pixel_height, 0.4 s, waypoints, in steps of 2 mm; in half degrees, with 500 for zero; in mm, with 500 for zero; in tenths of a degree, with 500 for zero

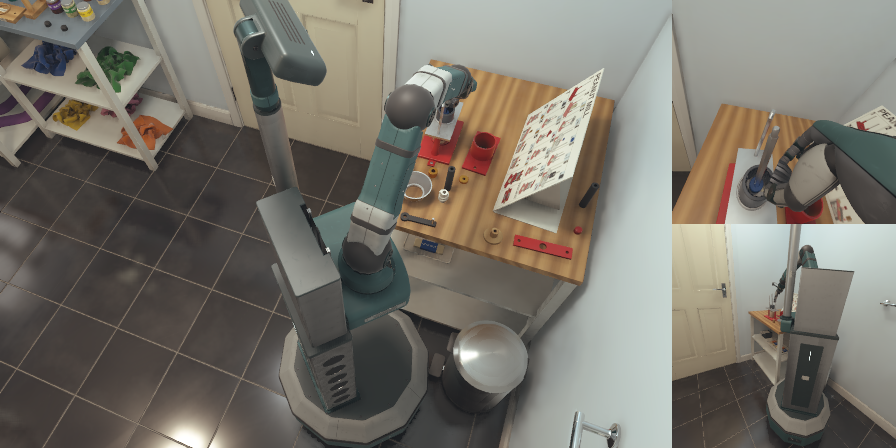R 288 1164 1109, -23 95 19, 79 7 61, 18, tips 15 23 124, 15 68 125, 7 45 63. Base. Camera 2125, -5 86 51, 100 6 0

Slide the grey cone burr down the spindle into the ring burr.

R454098485500501500485t502518495i503482495m500500500 B500500500
